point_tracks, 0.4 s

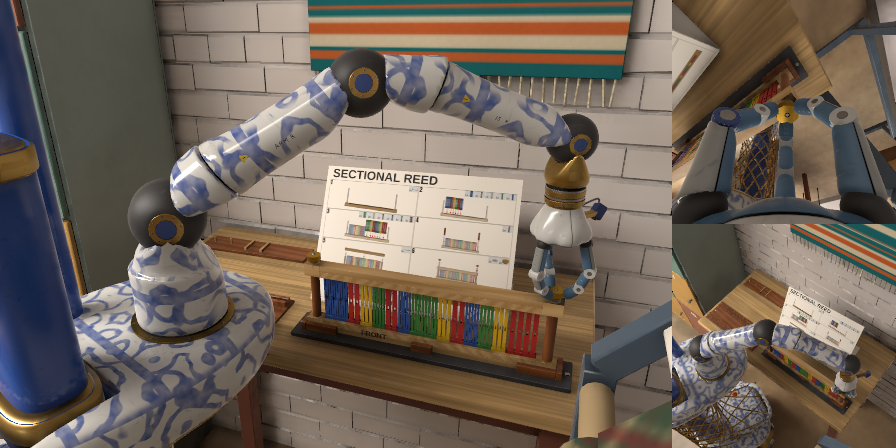R 359 105 963, 4 92 38, 2 38 -92, 20, tips 0 -16 145, 19 11 146, -13 11 145. Base. Camera 664, -3 -92 -39
0: (560.8, 219.5, 0.917)
1: (548.4, 281.1, 0.982)
2: (557.3, 292.8, 0.945)
3: (0.000, -0.016, 0.145)
4: (0.019, 0.011, 0.146)
5: (-0.013, 0.011, 0.145)
base: (0.000, 0.000, 0.000)

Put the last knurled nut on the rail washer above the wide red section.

0: (562.0, 219.8, 0.920)
1: (557.3, 284.5, 0.973)
2: (549.1, 289.4, 0.959)
3: (0.001, -0.009, 0.143)
4: (-0.003, 0.002, 0.135)
5: (0.000, 0.007, 0.139)
